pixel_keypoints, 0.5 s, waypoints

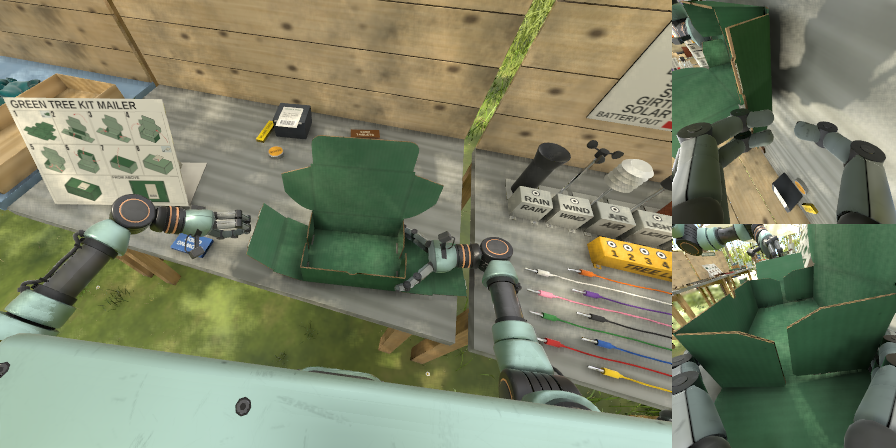R 154 84 694, -98 3 21, 12 -74 66, 126, tips 0 -92 134, 12 97 133, -12 97 132. L -229 15 679, 74 14 66, -66 35 67, 20, tips 0 19 130, 12 -18 131, -12 -18 131. Base. Head 7 56. Camera 660, 0 -56 -83

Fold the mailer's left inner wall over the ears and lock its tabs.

R606546500558583500557515500t500503502i500497502m500499501 L388516549428528550439517532t500510500i500491500m500491500 B500500500 E499500
